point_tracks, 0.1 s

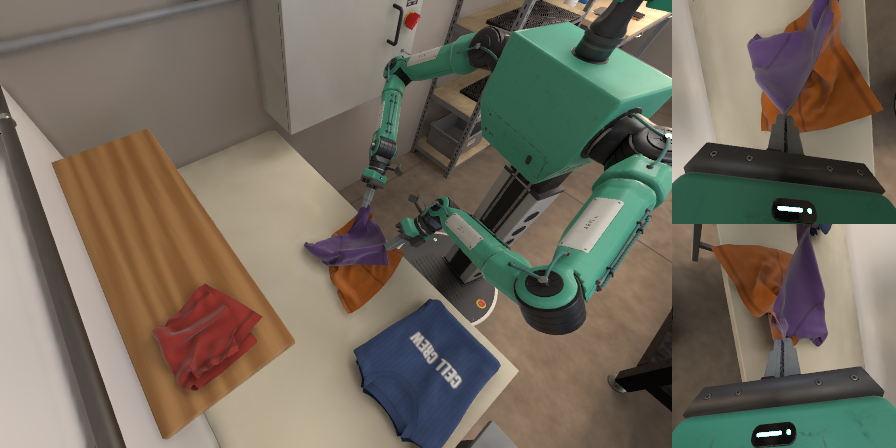R 108 -71 1150, -31 95 10, -52 -8 -85, 3. L 171 70 1012, -67 50 55, 71 22 67, 2. Base. Camera 1776, 5 -58 -81
0: (375.3, 171.7, 1.138)
1: (365.9, 203.9, 1.159)
2: (363.2, 203.0, 1.140)
10: (419.1, 226.6, 0.945)
11: (390.6, 245.6, 1.019)
12: (386.5, 244.4, 1.005)
base: (0.000, 0.000, 0.000)

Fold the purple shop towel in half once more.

0: (375.2, 171.7, 1.137)
1: (365.7, 203.8, 1.158)
2: (363.3, 203.0, 1.141)
10: (427.3, 223.0, 0.965)
11: (398.4, 243.3, 1.032)
12: (395.2, 242.7, 1.018)
